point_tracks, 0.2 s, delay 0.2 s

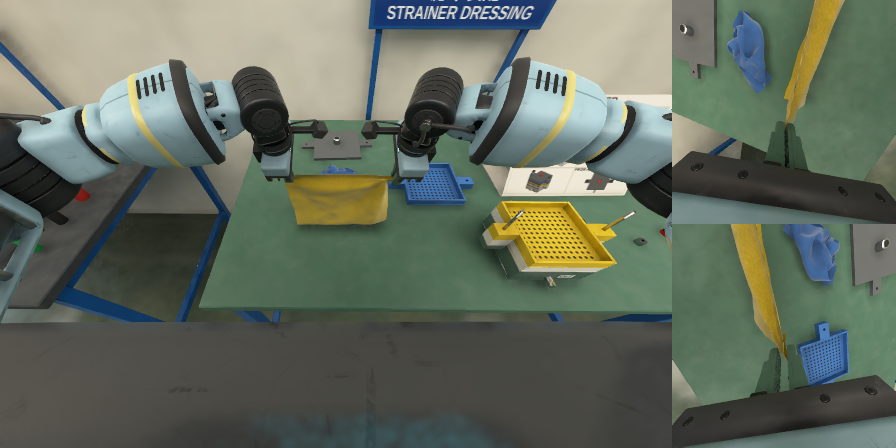R 143 -111 529, -1 31 95, 0 -95 31, 11. L -112 -113 530, 0 32 95, 0 95 -32, 2. Base. Head 0 54. Camera 572, 0 -58 -81
0: (412.5, 142.6, 0.415)
1: (396.1, 181.7, 0.524)
2: (395.0, 170.2, 0.534)
10: (274.7, 141.7, 0.417)
11: (287.5, 179.3, 0.527)
12: (288.0, 171.2, 0.534)
base: (0.000, 0.000, 0.000)
head: (-0.001, 0.950)

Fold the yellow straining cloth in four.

0: (411.2, 168.3, 0.423)
1: (395.3, 201.2, 0.532)
2: (394.3, 191.0, 0.541)
10: (275.3, 167.0, 0.424)
11: (287.8, 198.9, 0.534)
12: (288.3, 191.4, 0.540)
head: (-0.003, 0.950)
